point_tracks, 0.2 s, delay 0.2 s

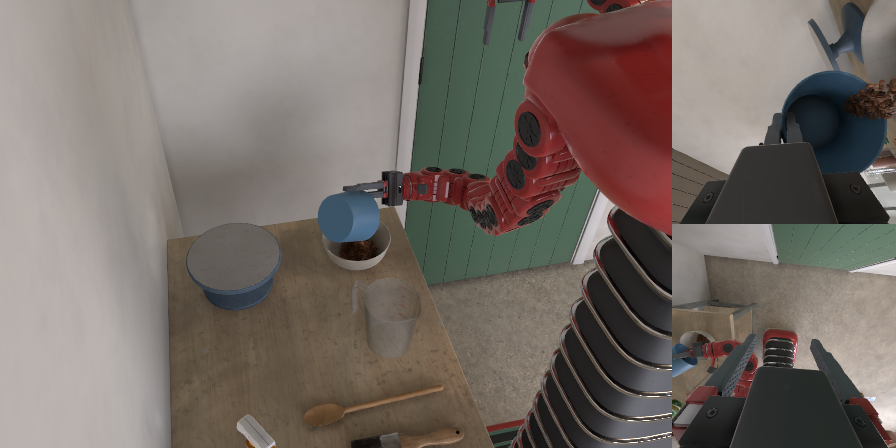R 410 -455 1531, 1 72 69, 98 -15 15, 80. L 30 -74 1472, -90 11 -42, 1 98 22, 6. Camera 2047, 0 -72 -69
0: (512.4, -11.9, 1.448)
1: (483.7, 38.5, 1.523)
2: (522.3, 34.3, 1.538)
10: (392.1, 187.3, 1.523)
11: (347.9, 197.1, 1.475)
12: (347.8, 186.0, 1.470)

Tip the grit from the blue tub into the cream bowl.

0: (512.5, -11.9, 1.448)
1: (483.7, 38.5, 1.524)
2: (522.3, 34.3, 1.538)
10: (395.3, 190.4, 1.531)
11: (350.7, 194.1, 1.483)
12: (351.2, 185.6, 1.480)
